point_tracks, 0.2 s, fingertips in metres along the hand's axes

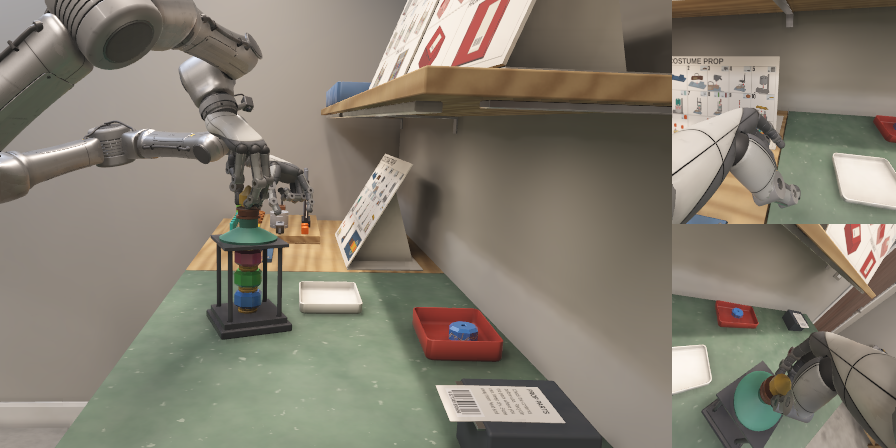R -152 -44 967, -4 98 18, 69 16 -71, 23, tips 15 30 134, 26 70 135, 6 67 135, -11 45 61. L -98 -38 1303, 24 92 -31, -87 6 -48, 40, tips 12 -12 134, 16 -89 135, 7 -47 80, -11 -43 71. Base. Camera 360, 3 -98 -18
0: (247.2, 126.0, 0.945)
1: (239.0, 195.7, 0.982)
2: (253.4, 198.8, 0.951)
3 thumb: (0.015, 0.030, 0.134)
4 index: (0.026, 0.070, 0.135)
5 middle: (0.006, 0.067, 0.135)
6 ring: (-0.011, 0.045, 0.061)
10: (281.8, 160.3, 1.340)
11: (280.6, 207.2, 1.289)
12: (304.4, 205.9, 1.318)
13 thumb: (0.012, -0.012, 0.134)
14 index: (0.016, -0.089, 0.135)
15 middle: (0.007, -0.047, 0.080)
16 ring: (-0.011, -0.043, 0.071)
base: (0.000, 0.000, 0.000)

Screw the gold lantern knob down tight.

0: (246.7, 125.5, 0.946)
1: (244.6, 195.7, 0.980)
2: (246.9, 197.9, 0.953)
3 thumb: (0.016, 0.050, 0.128)
4 index: (0.024, 0.059, 0.131)
5 middle: (0.006, 0.058, 0.131)
6 ring: (-0.011, 0.047, 0.060)
10: (281.8, 160.4, 1.340)
11: (280.6, 207.3, 1.289)
12: (304.3, 206.0, 1.318)
13 thumb: (0.013, -0.012, 0.134)
14 index: (0.017, -0.090, 0.135)
